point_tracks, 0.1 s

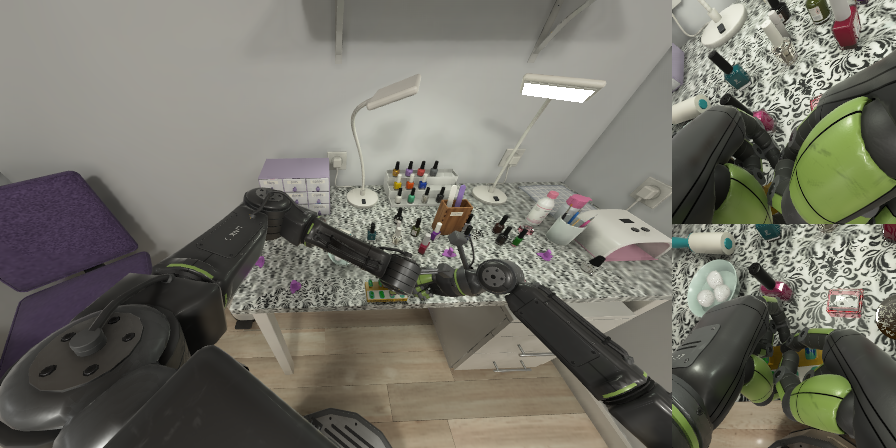R 162 177 574, -83 53 17, 10 -15 98, 0, tips 33 78 95, 30 109 121, 5 40 64, -10 37 59, -22 37 55. L 154 169 642, 9 74 67, 2 67 -74, 8, tips 17 -30 107, 18 -62 108, 6 -44 64, -10 -42 57, -22 -41 52. Base. Head 31 42. Camera 1331, 0 -74 -67
0: (440.9, 269.0, 0.553)
1: (398.9, 294.0, 0.564)
2: (397.5, 290.4, 0.583)
3: (0.033, 0.078, 0.095)
4: (0.030, 0.109, 0.121)
5: (0.005, 0.040, 0.064)
6: (-0.010, 0.037, 0.059)
7: (-0.022, 0.037, 0.055)
10: (392.2, 255.2, 0.561)
11: (389.7, 286.4, 0.631)
12: (387.8, 277.8, 0.652)
13: (0.017, -0.030, 0.107)
14: (0.018, -0.062, 0.108)
15: (0.006, -0.044, 0.064)
16: (-0.010, -0.042, 0.057)
17: (-0.022, -0.041, 0.052)
base: (0.000, 0.000, 0.000)
head: (0.545, 0.739)

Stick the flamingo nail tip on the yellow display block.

0: (440.3, 269.4, 0.555)
1: (398.5, 294.5, 0.565)
2: (397.2, 291.0, 0.584)
4: (0.029, 0.109, 0.121)
10: (392.0, 255.6, 0.563)
11: (389.4, 286.8, 0.632)
12: (387.5, 278.1, 0.654)
13: (0.017, -0.029, 0.107)
14: (0.018, -0.063, 0.108)
16: (-0.011, -0.042, 0.057)
17: (-0.021, -0.041, 0.052)
head: (0.543, 0.739)
